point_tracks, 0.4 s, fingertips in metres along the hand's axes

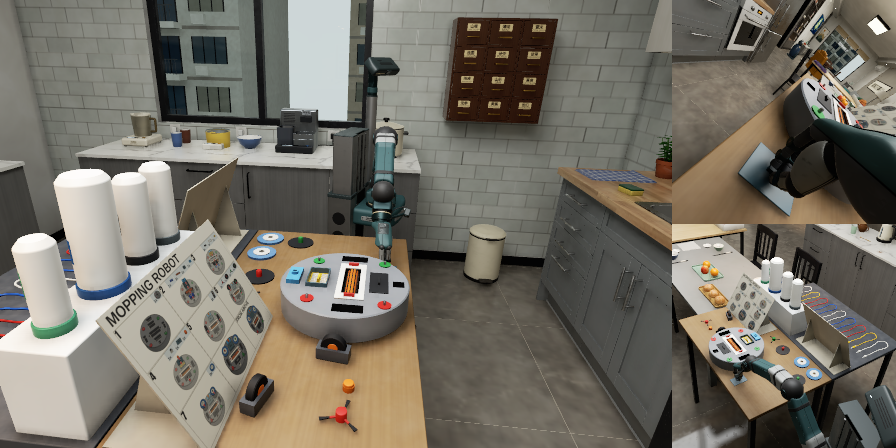R 151 132 1336, -2 93 37, -11 36 -93, 1, tips 15 37 124, 24 53 125, 6 54 125. Base. Camera 1495, 2 -93 -37
0: (385.2, 229.6, 1.291)
1: (382.6, 262.9, 1.345)
2: (382.6, 265.9, 1.326)
3 thumb: (0.015, 0.037, 0.124)
4 index: (0.024, 0.053, 0.125)
5 middle: (0.006, 0.054, 0.125)
base: (0.000, 0.000, 0.000)

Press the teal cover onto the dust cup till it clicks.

0: (383.6, 211.7, 1.270)
1: (381.1, 246.4, 1.324)
2: (381.0, 249.1, 1.305)
3 thumb: (0.017, 0.053, 0.118)
4 index: (0.022, 0.046, 0.123)
5 middle: (0.006, 0.049, 0.122)
